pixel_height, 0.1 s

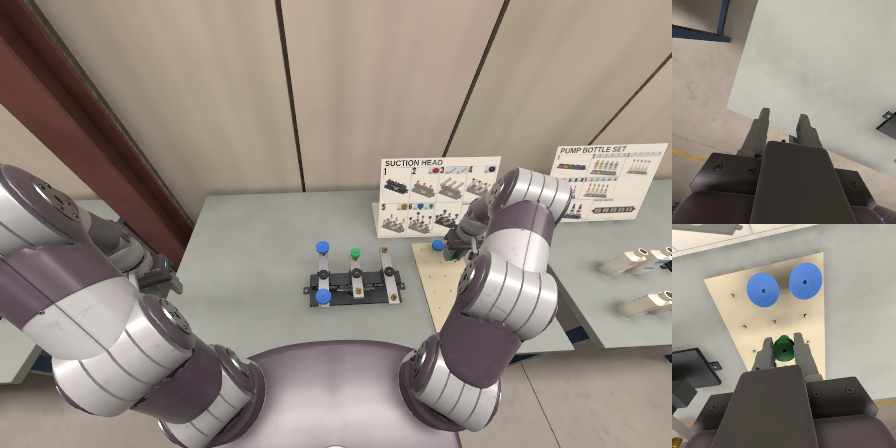R 393 710 434, 0 100 0, 100 0 4, 28. L -430 594 258, 0 100 -1, 94 0 34, 40. Base. Camera 784, 0 78 63, 100 0 0

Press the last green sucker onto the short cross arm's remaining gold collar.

R441257092499500501490 L167290189500500500500 B500500500
